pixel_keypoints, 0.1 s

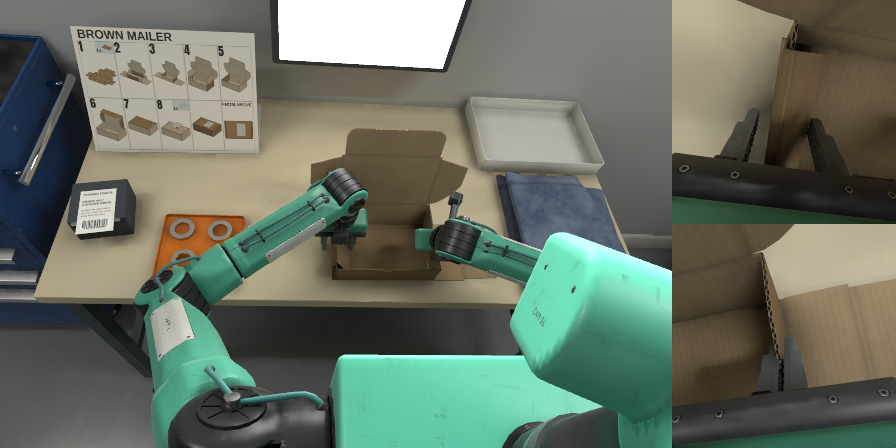R 221 39 1078, -7 2 100, 100 4 7, 2. L 4 48 1048, -6 53 84, 100 2 6, 51. Base. Camera 1733, 8 -54 -84

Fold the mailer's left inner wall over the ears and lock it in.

R605527505587526505593527504 L503490505513531504486531504 B500500500
